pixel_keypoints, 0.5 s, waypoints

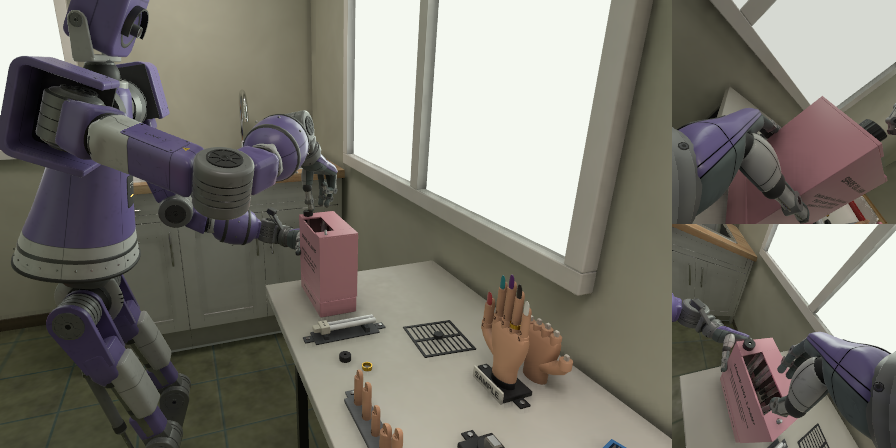R -45 -50 1119, 0 95 32, 53 -27 80, 38, tips 15 20 124, 24 73 125, 6 73 125, -10 40 66. L -48 72 1289, 32 39 -86, -95 11 -30, 96, tips 14 14 122, 21 -106 124, 4 -99 126, -13 -99 122. Base. Camera 607, 0 -94 -33

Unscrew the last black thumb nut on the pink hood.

R470384586464454584479446583t500499500i500501500m500500500r500500500 L471511500465540501500532499t502474505i500511504m501511500r500505500 B500500500
